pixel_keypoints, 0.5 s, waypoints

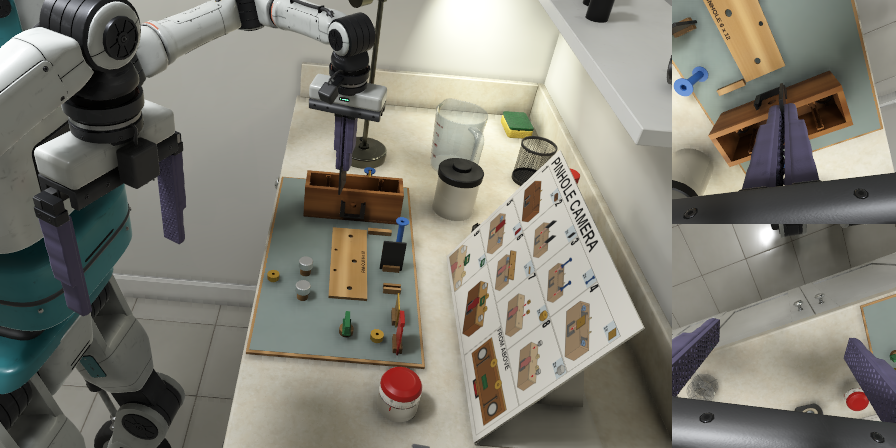R -222 42 674, -8 79 61, 50 -49 71, 128. L 15 -118 1194, -4 73 68, -96 -23 18, 3. Base. Camera 789, 8 -79 -60

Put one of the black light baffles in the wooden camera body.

R280416502241616501342505501 L497309530489387528498387532 B499500500
